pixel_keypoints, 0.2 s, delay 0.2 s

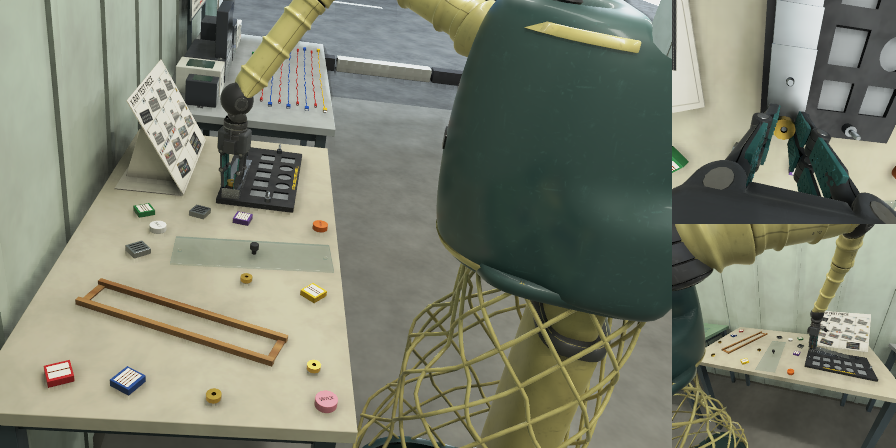R -292 -128 1735, -14 87 48, 97 20 -9, 23. Base. Camera 835, 13 -87 -48

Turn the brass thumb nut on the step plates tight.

R397372499392428504399434495 B500500500
